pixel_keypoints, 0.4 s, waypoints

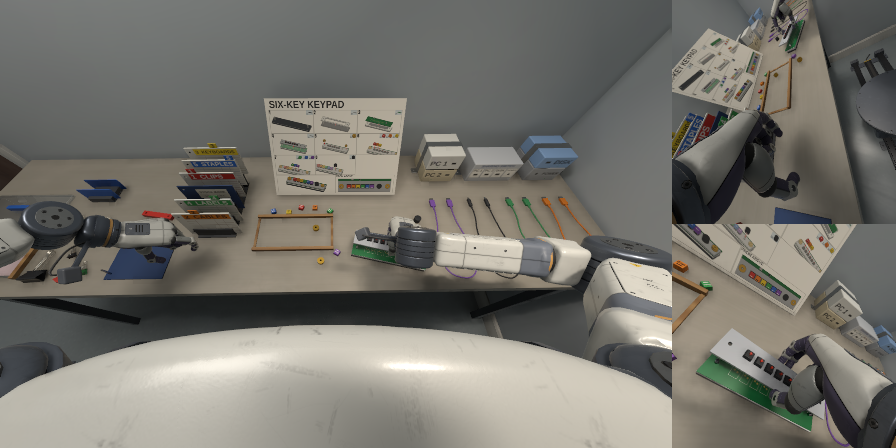R 160 56 644, 0 53 85, 23 -83 51, 41, tips 15 19 124, 23 75 125, 6 75 125, -10 42 56, -22 41 51. L -409 79 583, 1 53 85, -90 37 -22, 41, tips 15 -9 117, 15 -85 118, 7 -44 74, -10 -40 66, -22 -39 59. Base. Head 0 58. Camera 628, 0 -53 -85

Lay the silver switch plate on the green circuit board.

R562507493552550500553528488t501519496i499490498m500489497r500500500l500500500 L309510500332550501353538498t500500500i500500500m500501500r500500499l500500499 E500500
